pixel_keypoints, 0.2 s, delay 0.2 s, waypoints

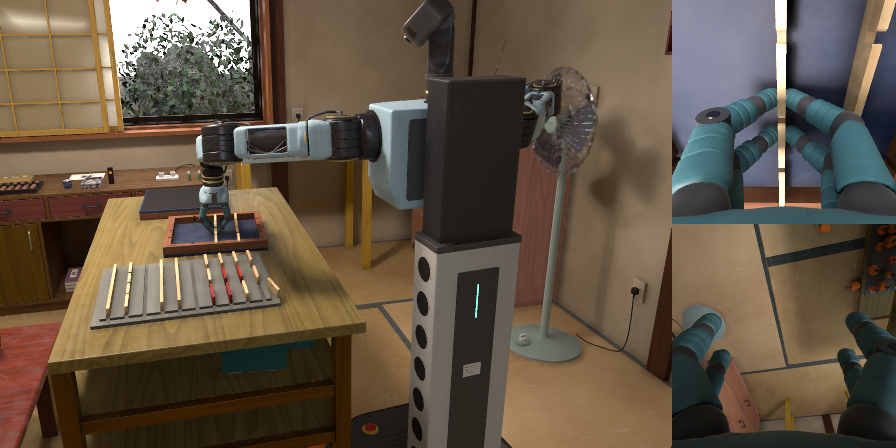R 326 -173 1915, 0 95 32, -100 3 -8, 102, tips 18 -59 131, 19 59 131, -19 59 131, -19 -59 131. L -351 11 1749, -1 93 35, 98 -6 19, 0, tips 18 6 130, 19 -10 131, -19 -10 130, -19 6 130. Base. Camera 587, 0 -95 -31

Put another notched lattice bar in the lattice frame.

R602363500616418500582419500t501501500i500500500m500500500r500501500 L378442499386500499374501498t500511500i500491500m500490500r500510500 B500500500
